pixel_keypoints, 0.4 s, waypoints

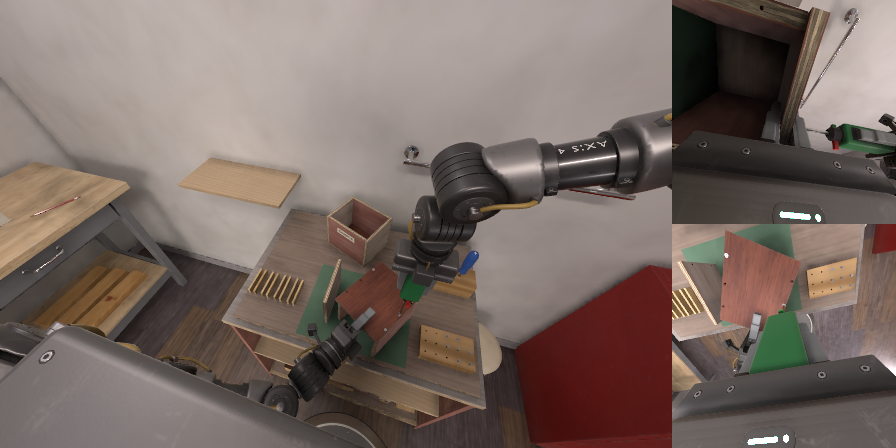R 167 135 536, 0 69 73, 96 21 -19, 42. L 90 243 659, 73 -50 47, 0 -69 -73, 11. Base. Camera 805, 0 -69 -72

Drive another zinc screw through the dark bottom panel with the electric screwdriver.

R588546522562589517586598521 L500683504533632509532636497 B499500501
